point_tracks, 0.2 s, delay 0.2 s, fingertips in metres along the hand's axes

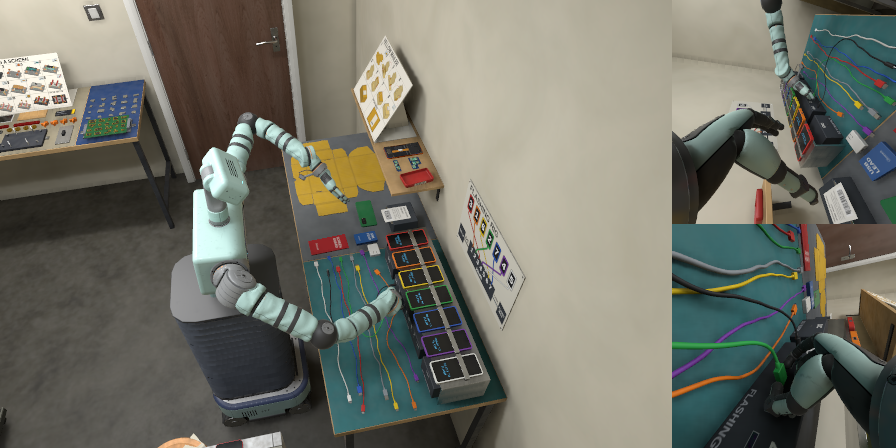R 244 296 1870, 56 47 69, -25 -69 68, 15, tips 14 19 90, 15 55 92, 5 38 53. L 20 -116 1928, 61 47 64, -35 -56 75, 81, tips 13 10 103, 18 -89 104, 3 -90 105. Base. Camera 1635, -3 -67 -75
0: (383.2, 288.3, 1.788)
1: (400.1, 303.6, 1.859)
2: (397.0, 296.4, 1.882)
3 thumb: (0.014, 0.019, 0.090)
4 index: (0.015, 0.055, 0.092)
5 middle: (0.005, 0.038, 0.053)
10: (320.9, 177.7, 1.852)
11: (335.6, 187.3, 1.966)
12: (344.7, 200.3, 1.890)
13 thumb: (0.013, 0.010, 0.103)
14 index: (0.018, -0.089, 0.104)
15 middle: (0.003, -0.090, 0.105)
base: (0.000, 0.000, 0.000)

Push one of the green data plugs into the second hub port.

0: (380.8, 290.3, 1.785)
1: (398.2, 304.2, 1.857)
2: (395.5, 297.3, 1.878)
3 thumb: (0.015, 0.022, 0.090)
4 index: (0.015, 0.056, 0.092)
5 middle: (0.005, 0.037, 0.060)
10: (320.8, 177.7, 1.851)
11: (335.5, 187.3, 1.965)
12: (344.6, 200.4, 1.889)
